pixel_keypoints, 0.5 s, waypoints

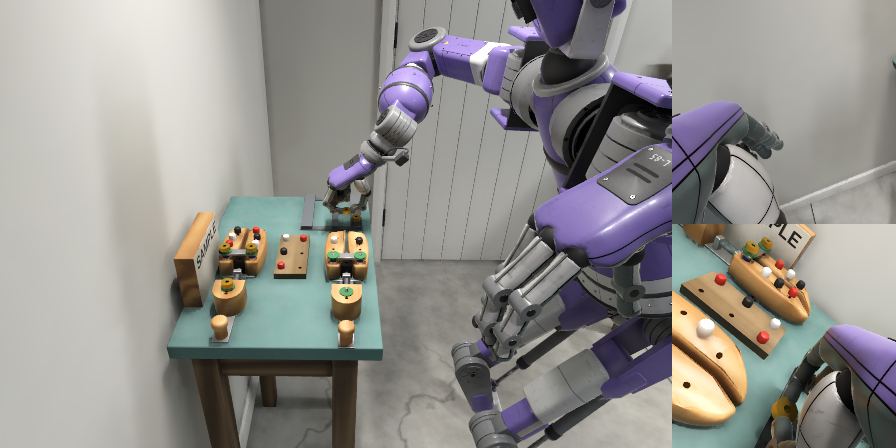R 22 -23 1045, 0 85 53, -99 5 -9, 5, tips 18 32 106, 18 61 108, 7 43 65, -10 42 57. L 171 67 353, 0 85 52, 99 -9 14, 96, tips 15 12 123, 21 -106 124, 4 -106 125, -13 -107 122. Base. Camera 573, 0 -85 -52

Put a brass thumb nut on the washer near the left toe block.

R499436384503513394495517387t500504498i501493497m500501498r500500499 L769415500789617500651643500 B500500500
